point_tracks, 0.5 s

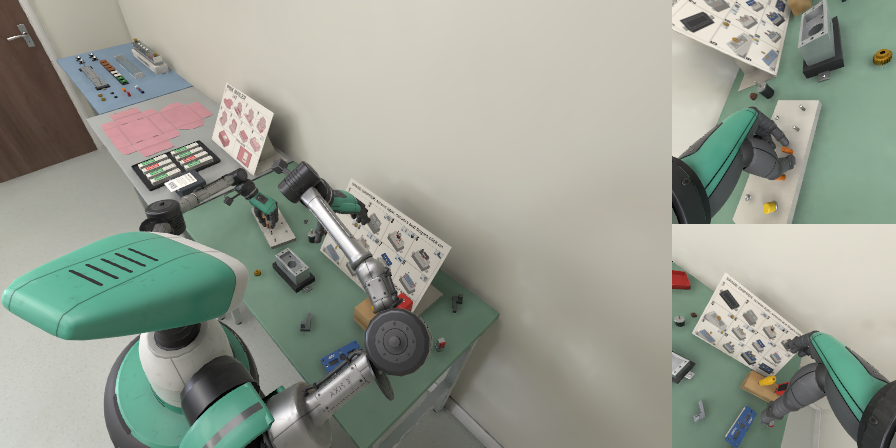R 4 7 883, 1 72 70, 77 -45 46, 96, tips 15 -12 123, 21 106 124, 4 106 125, -13 107 122, -28 104 102. L -264 4 1439, 0 71 70, -94 -23 23, 7, tips 15 -31 125, 16 -63 125, 6 -44 74, -10 -40 66, -21 -39 59. Base. Camera 1036, -1 -72 -70
0: (336.3, 186.3, 0.799)
1: (317.4, 237.4, 0.856)
2: (354.7, 215.1, 0.909)
3: (0.015, -0.012, 0.123)
4: (0.021, 0.106, 0.124)
5: (0.004, 0.106, 0.125)
6: (-0.013, 0.107, 0.122)
7: (-0.028, 0.104, 0.102)
10: (262.8, 200.6, 1.355)
11: (264.0, 223.2, 1.442)
12: (270.2, 224.8, 1.436)
13: (0.015, -0.031, 0.125)
14: (0.016, -0.063, 0.125)
15: (0.006, -0.044, 0.074)
16: (-0.010, -0.040, 0.066)
17: (-0.021, -0.039, 0.059)
base: (0.000, 0.000, 0.000)

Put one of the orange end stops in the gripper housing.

0: (336.2, 186.2, 0.799)
1: (317.4, 237.3, 0.856)
2: (354.6, 215.1, 0.909)
10: (262.2, 198.4, 1.347)
11: (264.2, 221.4, 1.433)
12: (268.9, 222.6, 1.428)
13: (0.015, -0.037, 0.125)
14: (0.016, -0.058, 0.125)
15: (0.006, -0.044, 0.075)
